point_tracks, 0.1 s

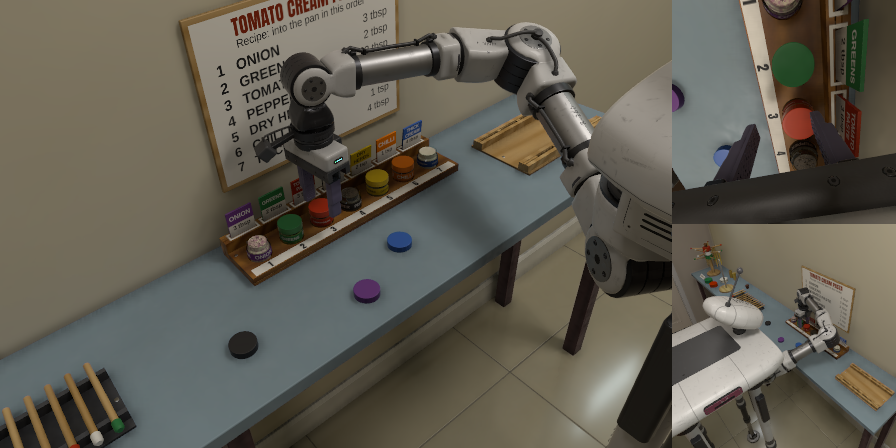R -25 -39 977, 8 77 63, -66 -43 62, 57. Base. Camera 1379, -8 -77 -63
0: (313.1, 139.7, 0.902)
1: (335.6, 209.3, 0.953)
2: (306.4, 191.3, 1.001)
base: (0.000, 0.000, 0.000)

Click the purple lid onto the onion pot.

0: (322.7, 148.8, 0.869)
1: (348.1, 218.7, 0.923)
2: (312.3, 202.7, 0.965)
